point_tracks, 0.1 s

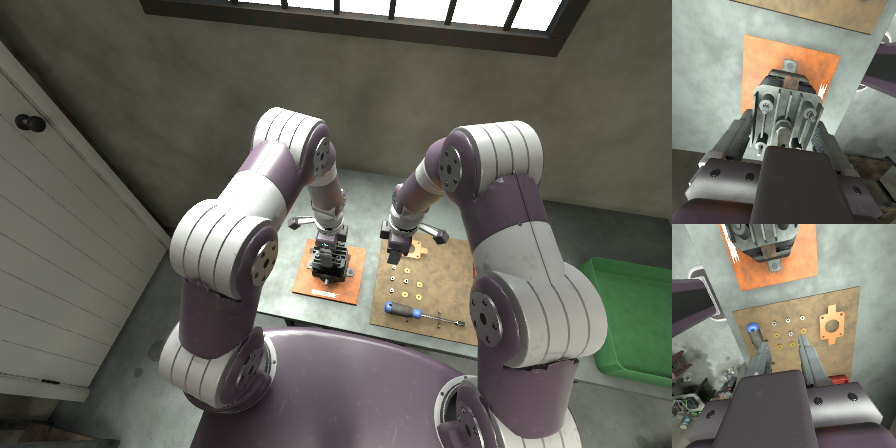R 151 73 815, 0 55 83, 21 -82 54, 40. L -17 71 878, 0 55 83, -20 82 -54, 80. Base. Camera 1720, 0 -55 -84
0: (401.3, 226.0, 0.715)
1: (391.8, 261.1, 0.799)
2: (394.3, 241.3, 0.831)
10: (328.4, 224.8, 0.778)
11: (325.3, 264.1, 0.851)
12: (332.7, 233.3, 0.905)
base: (0.000, 0.000, 0.000)

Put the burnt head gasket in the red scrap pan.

0: (401.3, 226.1, 0.715)
1: (391.8, 261.2, 0.799)
2: (394.2, 241.4, 0.831)
10: (328.3, 223.7, 0.773)
11: (325.6, 261.6, 0.849)
12: (332.3, 233.8, 0.898)
